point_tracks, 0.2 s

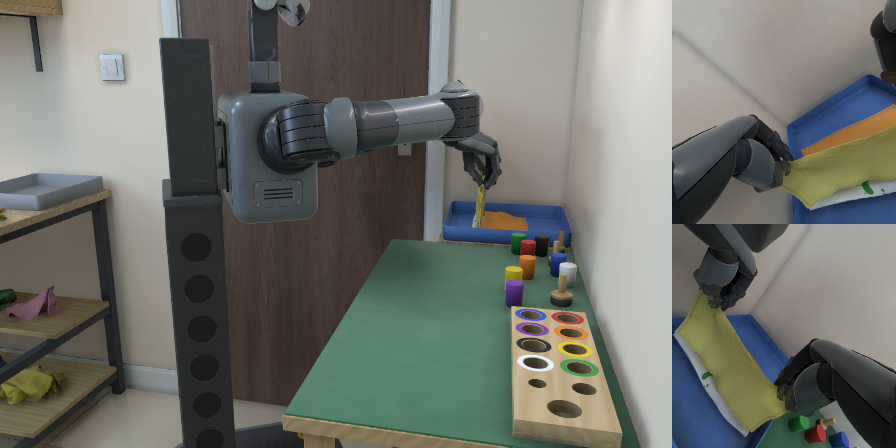R 374 -104 1580, 15 97 21, 99 -16 2, 0, tips 16 46 120, 24 56 125, 6 56 124, -13 51 121. L 421 -148 1748, 14 94 32, -99 13 5, 0, tips 16 -48 120, 25 -58 124, 6 -58 124, -13 -53 121. Base. Camera 1220, -1 -97 -26
0: (476.5, 135.8, 1.554)
1: (477.3, 183.1, 1.580)
2: (485.0, 181.9, 1.580)
3: (0.016, 0.046, 0.120)
4: (0.024, 0.056, 0.125)
5: (0.006, 0.056, 0.124)
6: (-0.013, 0.051, 0.121)
10: (481.1, 128.8, 1.709)
11: (480.2, 171.1, 1.748)
12: (487.2, 170.2, 1.747)
13: (0.016, -0.048, 0.120)
14: (0.025, -0.058, 0.124)
15: (0.006, -0.058, 0.124)
16: (-0.013, -0.053, 0.121)
base: (0.000, 0.000, 0.000)

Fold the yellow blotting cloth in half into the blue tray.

0: (477.2, 136.2, 1.554)
1: (478.0, 183.5, 1.579)
2: (485.7, 182.3, 1.580)
3: (0.023, 0.076, 0.102)
4: (0.022, 0.033, 0.113)
5: (0.006, 0.045, 0.118)
10: (481.7, 129.1, 1.709)
11: (480.8, 171.4, 1.748)
12: (487.9, 170.5, 1.747)
13: (0.022, -0.075, 0.103)
14: (0.023, -0.036, 0.114)
15: (0.006, -0.047, 0.119)
